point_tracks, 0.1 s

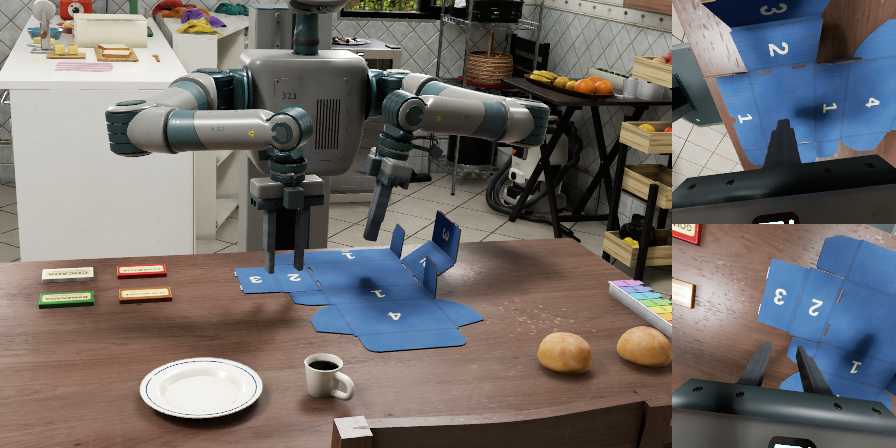R -97 76 1656, -5 95 31, 92 -8 40, 46. L 71 21 1792, -24 94 26, 28 32 -91, 0. Base. Camera 672, 5 -95 -32
0: (285.6, 202.2, 1.619)
1: (266.5, 265.0, 1.643)
2: (299.7, 261.6, 1.669)
10: (385.1, 177.1, 1.761)
11: (371.5, 234.8, 1.783)
12: (368.4, 231.5, 1.801)
base: (0.000, 0.000, 0.000)

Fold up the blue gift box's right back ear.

0: (282.2, 206.0, 1.610)
1: (259.0, 267.0, 1.638)
2: (293.8, 267.3, 1.656)
10: (383.2, 186.9, 1.769)
11: (369.3, 244.2, 1.790)
12: (366.5, 240.9, 1.809)
